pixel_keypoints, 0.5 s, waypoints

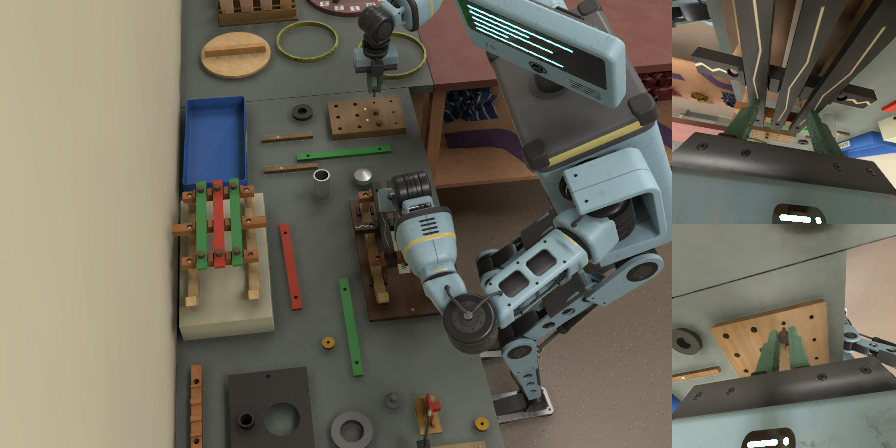R 105 -370 2106, 2 63 77, 99 -10 6, 13. L 144 -40 1788, -5 15 99, -99 10 -6, 66. Base. Camera 1459, -2 -64 -77

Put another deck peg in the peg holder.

R537252507533304507540303507 L567464507541483506580476506
